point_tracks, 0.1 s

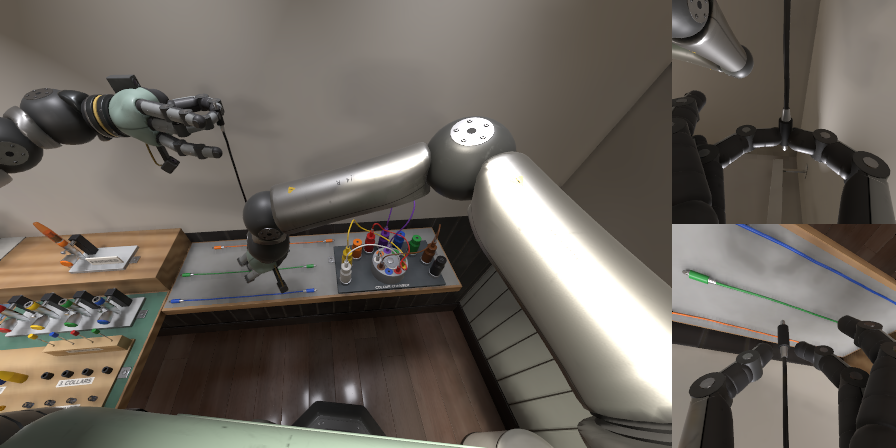R -187 100 629, -28 30 91, -82 42 -38, 20, tips 0 -20 145, 23 57 147, 0 18 147, -23 49 147. L -181 -173 359, 100 -5 5, -7 -72 68, 4, tips 0 12 128, 23 -78 145, 0 -9 130, -23 -85 143. Base. Camera 1513, 0 -69 -72
0: (267.3, 251.3, 0.519)
1: (273.7, 255.9, 0.637)
2: (260.1, 262.9, 0.621)
3: (0.000, -0.020, 0.145)
4: (0.023, 0.057, 0.147)
5: (0.000, 0.018, 0.147)
6: (-0.023, 0.049, 0.147)
10: (139.9, 115.0, 0.353)
11: (221.7, 110.0, 0.368)
12: (217.6, 116.1, 0.351)
13: (0.000, 0.012, 0.128)
14: (0.023, -0.078, 0.145)
15: (0.000, -0.009, 0.130)
16: (-0.023, -0.085, 0.143)
base: (0.000, 0.000, 0.000)

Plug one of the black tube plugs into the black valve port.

0: (267.3, 251.3, 0.519)
1: (270.4, 257.6, 0.633)
2: (263.5, 261.1, 0.625)
3: (0.000, -0.010, 0.145)
4: (0.023, 0.058, 0.147)
5: (0.000, 0.008, 0.146)
6: (-0.023, 0.050, 0.147)
10: (139.9, 115.0, 0.353)
11: (221.4, 110.5, 0.366)
12: (217.9, 115.5, 0.352)
13: (0.000, -0.004, 0.119)
15: (0.000, 0.018, 0.106)
16: (-0.023, -0.089, 0.140)
